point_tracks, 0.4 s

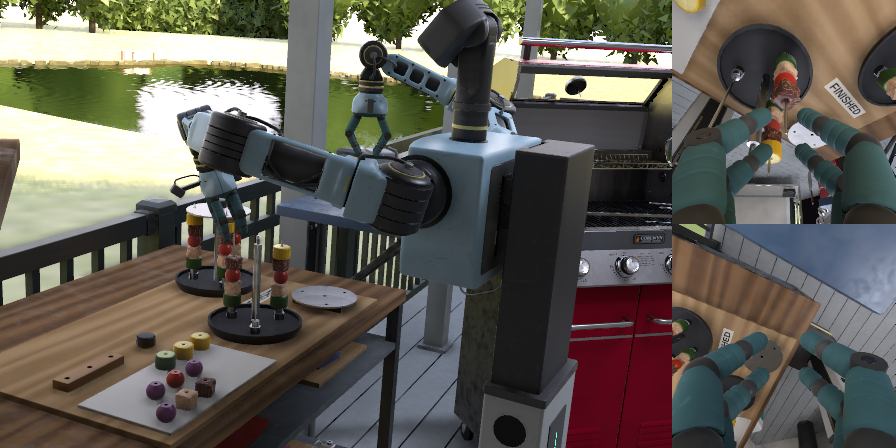R 74 -177 2009, -6 97 23, 100 6 0, 27, tips 19 -22 131, 19 22 131, -19 22 131, -19 -22 131. L -207 10 1700, 26 90 34, -32 -25 92, 21, tips 19 19 131, 19 -18 131, -19 -19 131, -19 18 131. Base. Camera 639, 6 -97 -24
0: (369.4, 97.4, 1.981)
1: (356.2, 147.7, 2.009)
2: (376.0, 148.8, 2.008)
3: (0.019, -0.022, 0.131)
4: (0.019, 0.022, 0.131)
5: (-0.019, 0.022, 0.131)
6: (-0.019, -0.022, 0.131)
10: (213.2, 172.7, 1.660)
11: (229.6, 225.4, 1.719)
12: (233.8, 230.6, 1.682)
13: (0.019, 0.019, 0.131)
14: (0.019, -0.018, 0.131)
15: (-0.019, -0.019, 0.131)
16: (-0.019, 0.018, 0.131)
base: (0.000, 0.000, 0.000)

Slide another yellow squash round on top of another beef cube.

0: (369.2, 97.4, 1.980)
1: (356.0, 147.7, 2.008)
2: (375.9, 148.8, 2.008)
10: (195.3, 172.0, 1.592)
11: (219.5, 229.9, 1.631)
12: (208.1, 235.8, 1.583)
13: (0.019, 0.023, 0.131)
14: (0.019, -0.024, 0.131)
15: (-0.019, -0.023, 0.131)
16: (-0.019, 0.023, 0.131)
